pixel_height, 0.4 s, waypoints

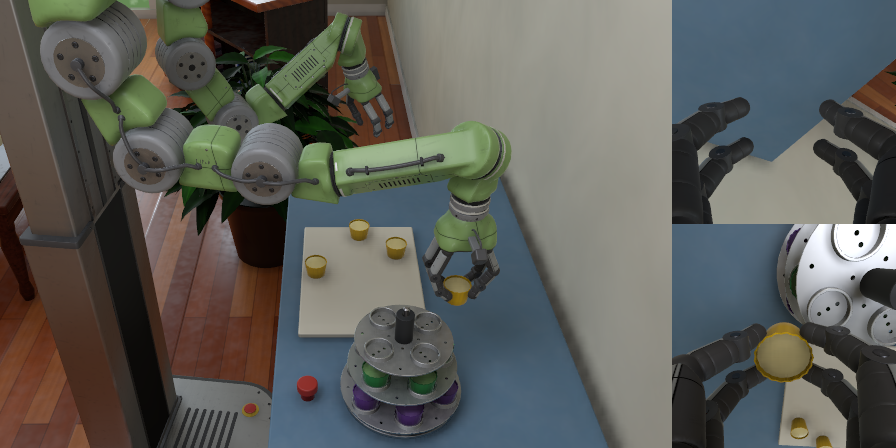R 200 724 847, -1 100 1, -99 -1 -12, 25, tips 18 -21 146, 18 20 146, -18 21 146, -18 -21 146. L 92 747 1485, 29 94 18, -53 0 85, 54, tips 19 35 146, 18 -35 147, -18 -34 146, -18 34 146. Base. Camera 919, 0 58 82, 100 0 0

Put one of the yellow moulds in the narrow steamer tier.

R459318199500488499486t500507497i500490497m500491497r500510497 L373121172t500501500i500501500m500501500r500500500 B500500500
